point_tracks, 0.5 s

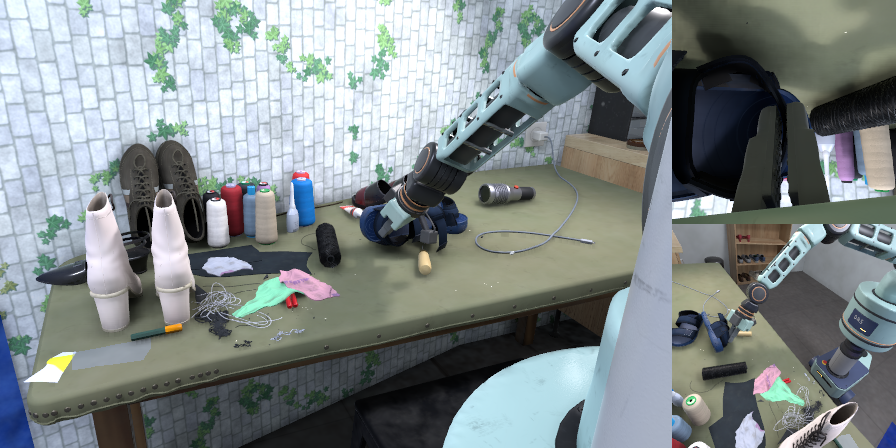R 95 25 1072, -38 53 76, -69 38 -61, 5. Camera 450, 1 -93 -36
0: (408.8, 202.8, 0.981)
1: (384.3, 232.5, 1.080)
2: (376.8, 237.1, 1.065)

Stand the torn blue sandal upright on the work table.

0: (410.3, 169.6, 0.967)
1: (390.5, 211.5, 1.055)
2: (386.7, 216.7, 1.040)
